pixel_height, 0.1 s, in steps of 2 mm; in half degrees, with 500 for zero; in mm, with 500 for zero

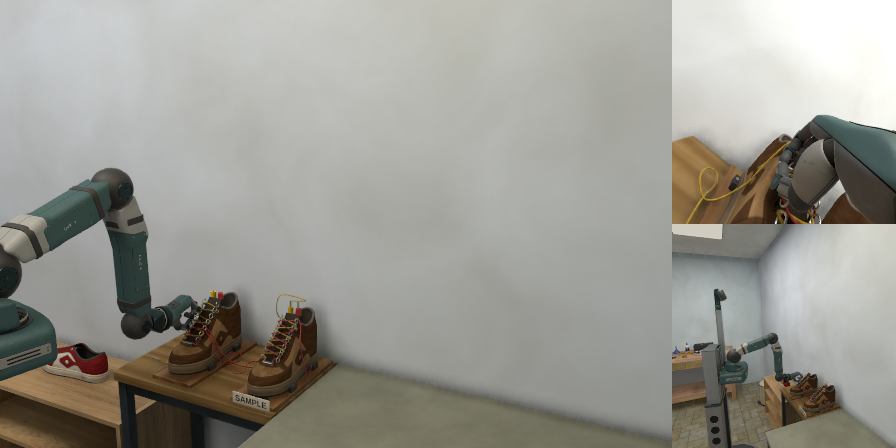R -398 756 1833, 34 73 59, 37 -68 63, 0, tips 17 38 106, 19 52 108, 7 43 69. Camera 876, 0 25 97, 100 0 0

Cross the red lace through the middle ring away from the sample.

R192320060500499500500t500504498i501497498m500500498
